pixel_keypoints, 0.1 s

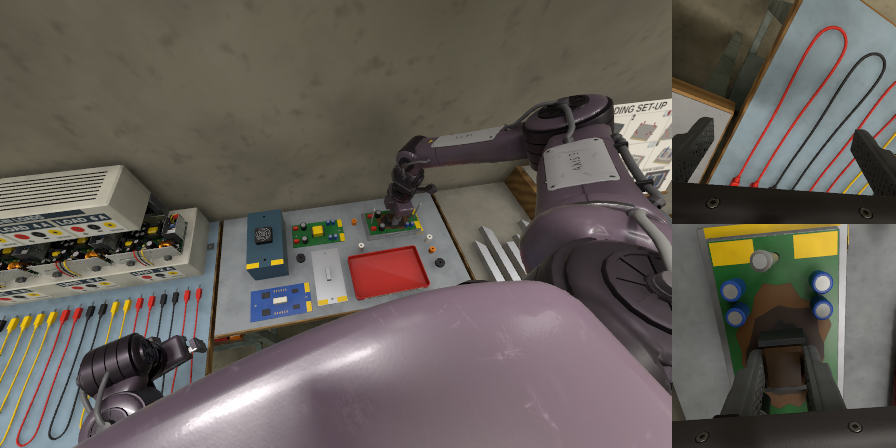R 199 -23 845, 0 53 85, 16 84 -53, 29. L -355 306 535, -18 49 85, -83 39 -40, 110. Base. Camera 748, 0 -53 -85

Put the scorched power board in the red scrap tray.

R565451482555478481559492487 L312707500 B500500500
